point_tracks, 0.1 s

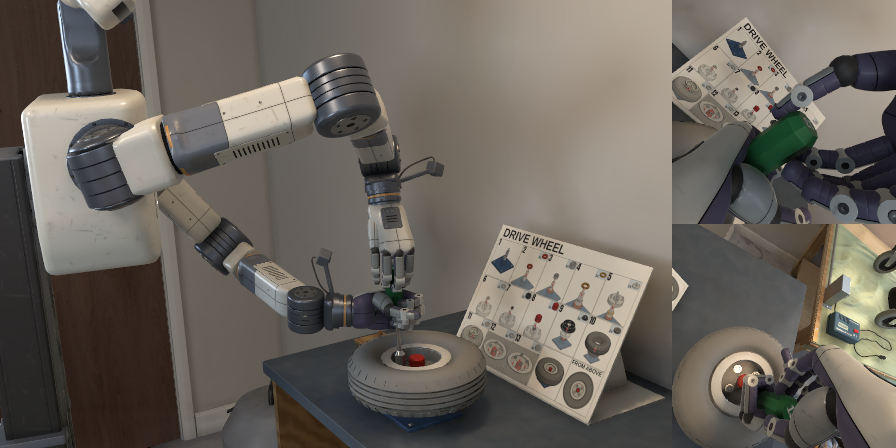R 112 96 1507, -1 84 55, 20 54 -82, 27, tips 17 24 124, 21 62 124, 4 69 125, -13 61 122, -28 64 109. L 162 155 1484, 77 14 -62, -63 15 -76, 15, tips 17 -7 125, 20 -38 70, 5 -36 69, -10 -34 63, -21 -38 54. Base. Camera 1562, -6 -97 -24
0: (399.7, 220.5, 1.442)
1: (393.2, 268.4, 1.527)
2: (399.9, 283.7, 1.488)
3: (0.017, 0.024, 0.124)
4: (0.021, 0.062, 0.124)
5: (0.004, 0.069, 0.125)
6: (-0.013, 0.061, 0.122)
7: (-0.028, 0.064, 0.109)
10: (371.7, 296.4, 1.558)
11: (420.0, 311.8, 1.470)
12: (430.8, 307.2, 1.497)
13: (0.017, -0.007, 0.125)
14: (0.020, -0.038, 0.070)
15: (0.005, -0.036, 0.069)
16: (-0.010, -0.034, 0.063)
17: (-0.021, -0.038, 0.054)
base: (0.000, 0.000, 0.000)

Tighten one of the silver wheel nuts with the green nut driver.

0: (399.6, 220.7, 1.441)
1: (391.9, 266.3, 1.532)
2: (400.7, 286.4, 1.482)
3: (0.015, 0.017, 0.124)
4: (0.021, 0.075, 0.125)
5: (0.004, 0.075, 0.125)
6: (-0.013, 0.072, 0.122)
7: (-0.028, 0.075, 0.109)
10: (377.8, 293.3, 1.565)
11: (412.9, 312.4, 1.461)
12: (428.2, 308.5, 1.482)
13: (0.019, -0.008, 0.125)
14: (0.021, -0.039, 0.066)
15: (0.004, -0.038, 0.063)
16: (-0.008, -0.037, 0.057)
17: (-0.021, -0.038, 0.055)
